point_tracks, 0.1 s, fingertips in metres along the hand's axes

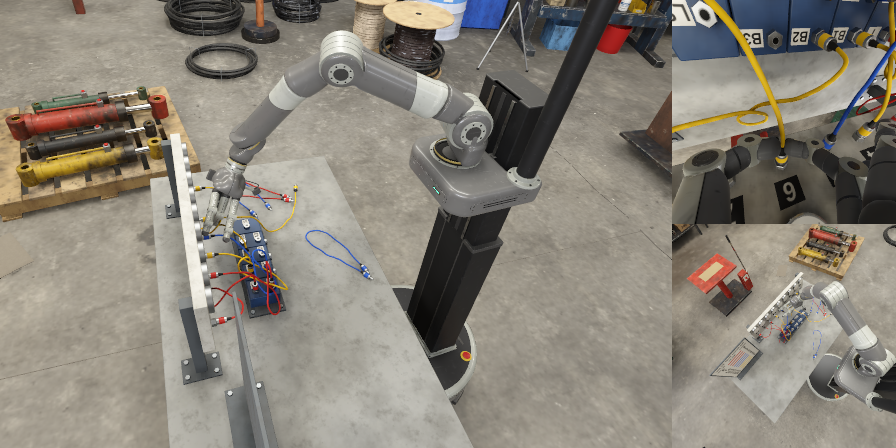R -379 -8 1402, -44 87 22, 32 39 -86, 1, tips 0 -15 157, 30 118 162, 0 9 159, -30 116 163. Base. Camera 1989, 8 -72 -69
0: (225.9, 185.3, 1.375)
1: (210.2, 219.0, 1.411)
2: (210.9, 221.6, 1.393)
3 thumb: (0.000, -0.015, 0.157)
4 index: (0.030, 0.118, 0.162)
5 middle: (0.000, 0.009, 0.159)
6 ring: (-0.030, 0.116, 0.163)
base: (0.000, 0.000, 0.000)

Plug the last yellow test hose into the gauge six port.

0: (223.7, 185.0, 1.371)
1: (208.0, 218.8, 1.407)
2: (208.6, 221.3, 1.389)
3 thumb: (0.000, 0.002, 0.145)
4 index: (0.030, 0.110, 0.168)
5 middle: (0.000, -0.018, 0.139)
6 ring: (-0.030, 0.109, 0.168)
